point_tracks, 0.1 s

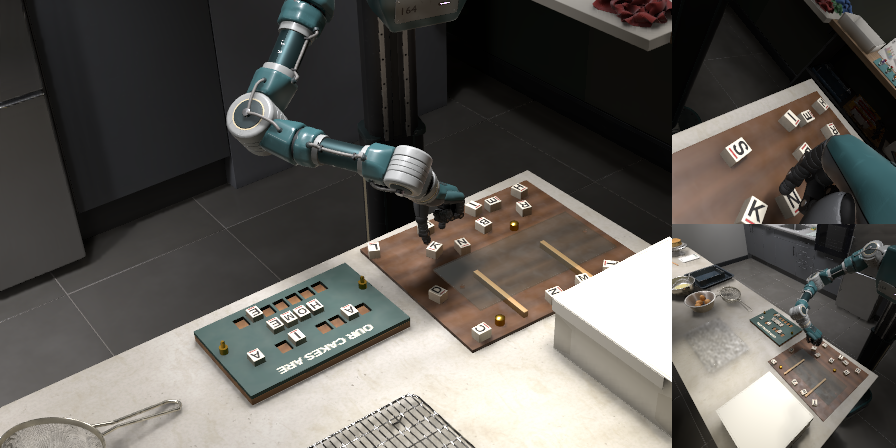R 188 11 2062, 8 82 56, 58 -50 65, 25, tips 15 19 124, 15 75 126, 6 43 74, -10 40 66, -21 39 59. Base. Camera 1268, -7 -82 -57
0: (431.9, 175.9, 1.994)
1: (427.3, 234.9, 2.047)
2: (439.5, 223.2, 2.076)
3: (0.015, 0.019, 0.124)
4: (0.015, 0.075, 0.126)
5: (0.006, 0.043, 0.074)
6: (-0.010, 0.040, 0.066)
7: (-0.021, 0.039, 0.059)
base: (0.000, 0.000, 0.000)

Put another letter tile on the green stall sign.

0: (433.3, 177.7, 1.998)
1: (429.0, 236.6, 2.052)
2: (440.7, 224.7, 2.081)
3: (0.015, 0.020, 0.124)
4: (0.015, 0.074, 0.126)
5: (0.006, 0.044, 0.074)
